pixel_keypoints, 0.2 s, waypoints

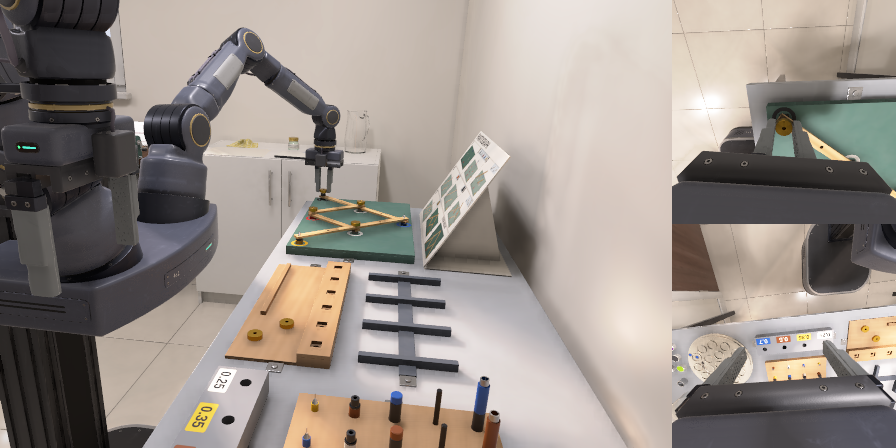R -225 27 445, -4 95 31, 14 -30 94, 110. L -39 -112 1520, -4 95 32, 97 11 -22, 23. Base. Camera 430, 4 -95 -31

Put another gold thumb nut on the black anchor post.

R239345499 L488389500495447497478443503 B500500500
